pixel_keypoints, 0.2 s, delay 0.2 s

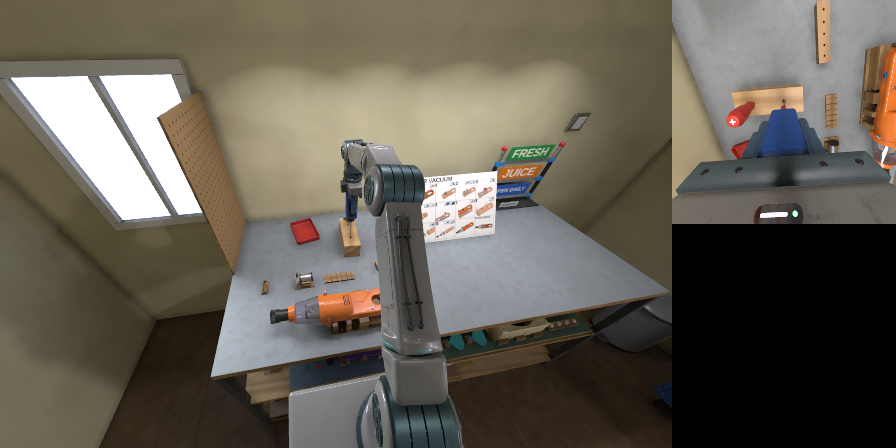R 65 -67 876, 3 76 64, 11 64 -76, 42. Base. Head -10 40. Camera 1528, 0 -76 -65

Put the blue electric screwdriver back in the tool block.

R516436508514470502517482513 B500500500 E500500
